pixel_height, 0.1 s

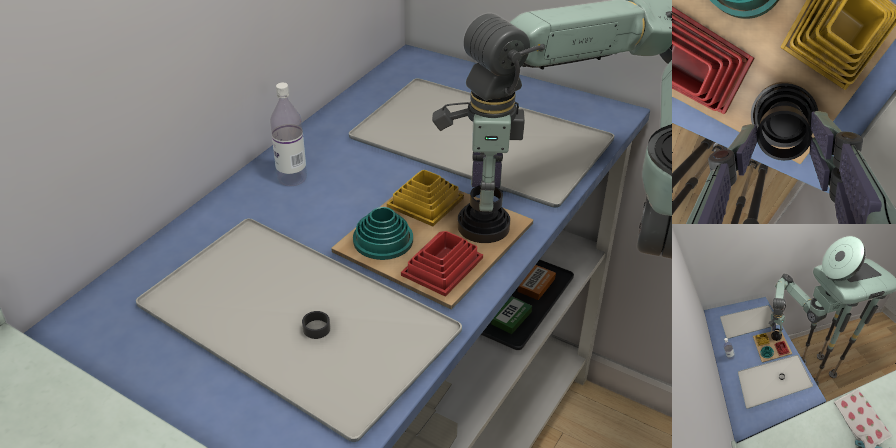R 188 795 1067, 0 100 0, 13 0 99, 50. Base. Camera 883, -4 62 78, 100 6 0

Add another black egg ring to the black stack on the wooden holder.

R485189086500500500494 B500500500
